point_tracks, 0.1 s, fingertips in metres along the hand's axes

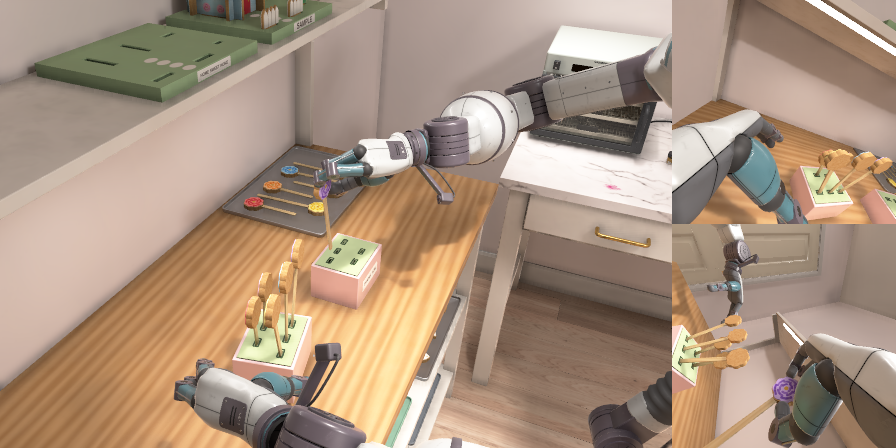R -28 -65 1085, -90 35 25, -32 -13 -94, 24, tips 24 26 133, 25 90 135, 8 52 83. L -112 208 841, 9 5 99, 99 10 -10, 119, tips 21 14 152, 30 -130 154, 6 -130 154. Base. Camera 786, 3 -85 -53
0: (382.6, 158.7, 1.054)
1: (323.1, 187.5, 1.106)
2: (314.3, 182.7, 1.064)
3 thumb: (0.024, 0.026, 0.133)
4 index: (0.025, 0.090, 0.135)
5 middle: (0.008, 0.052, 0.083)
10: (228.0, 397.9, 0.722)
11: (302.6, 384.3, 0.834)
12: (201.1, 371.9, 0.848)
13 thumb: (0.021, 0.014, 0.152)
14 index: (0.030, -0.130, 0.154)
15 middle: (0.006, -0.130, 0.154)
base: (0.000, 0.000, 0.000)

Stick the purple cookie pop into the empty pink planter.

0: (378.5, 162.8, 1.052)
1: (318.0, 192.3, 1.096)
2: (312.5, 190.0, 1.067)
3 thumb: (0.025, 0.031, 0.132)
4 index: (0.026, 0.085, 0.134)
5 middle: (0.007, 0.052, 0.083)
10: (228.2, 397.8, 0.721)
11: (302.7, 384.1, 0.834)
12: (201.3, 371.7, 0.847)
13 thumb: (0.021, 0.013, 0.152)
